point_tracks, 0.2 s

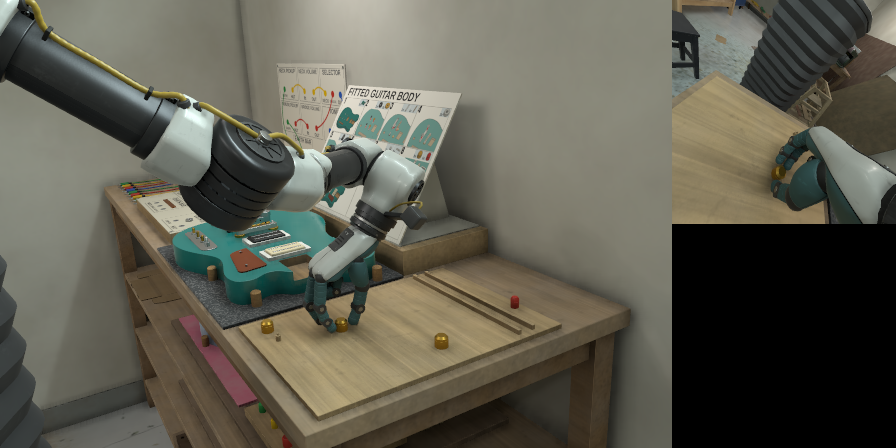R 8 143 908, 7 95 30, -95 16 -28, 21, tips 15 29 124, 24 65 125, 6 65 125, -10 40 66, -21 39 59. Base. Camera 1272, -7 -95 -30
0: (334.7, 243.1, 0.872)
1: (353.2, 315.5, 0.914)
2: (327.3, 321.0, 0.902)
3: (0.015, 0.029, 0.124)
4: (0.024, 0.065, 0.125)
5: (0.006, 0.065, 0.125)
6: (-0.010, 0.040, 0.066)
7: (-0.021, 0.039, 0.059)
base: (0.000, 0.000, 0.000)

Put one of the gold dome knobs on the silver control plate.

0: (334.7, 243.0, 0.872)
1: (351.4, 315.8, 0.913)
2: (329.3, 320.5, 0.903)
3: (0.015, 0.035, 0.124)
4: (0.024, 0.061, 0.125)
5: (0.006, 0.061, 0.125)
6: (-0.010, 0.040, 0.067)
7: (-0.021, 0.039, 0.060)
